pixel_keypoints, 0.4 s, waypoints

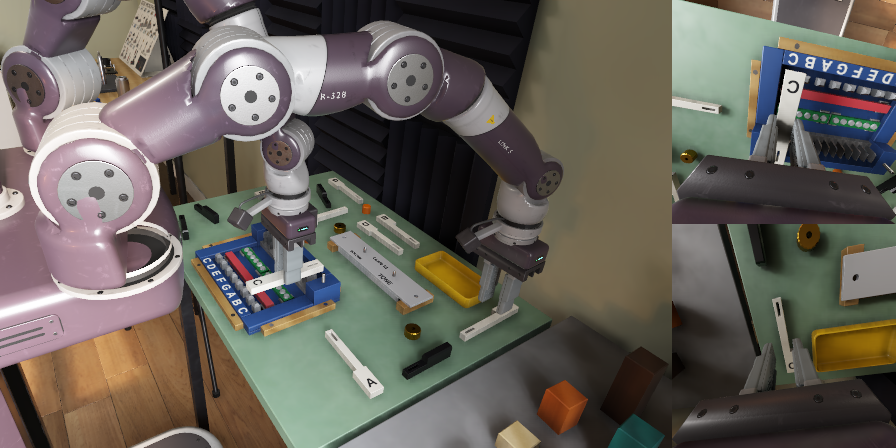R 258 121 777, -5 86 51, -58 -44 69, 26. L -81 78 804, -5 86 51, -54 -45 71, 22. Base. Camera 541, 5 -86 -50

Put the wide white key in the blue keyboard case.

R673525506 L451479500446565498456581504 B500500500
